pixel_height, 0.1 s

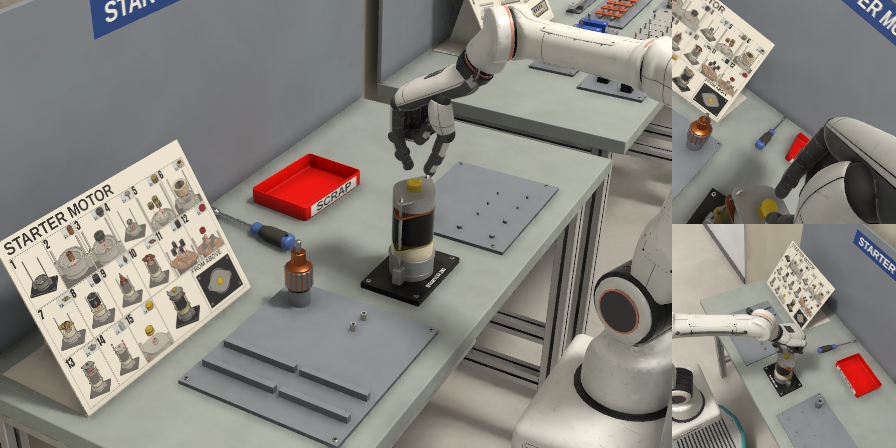R 146 867 1656, -1 100 -1, -86 -1 51, 7, tips 21 46 176, 23 87 178, 8 62 105, -14 57 93, -30 55 84. Base. Camera 1109, 0 51 86, 100 0 0

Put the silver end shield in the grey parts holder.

R422158242501500499501t500500500i500500500m500500501r500500500l500500500 B500500500
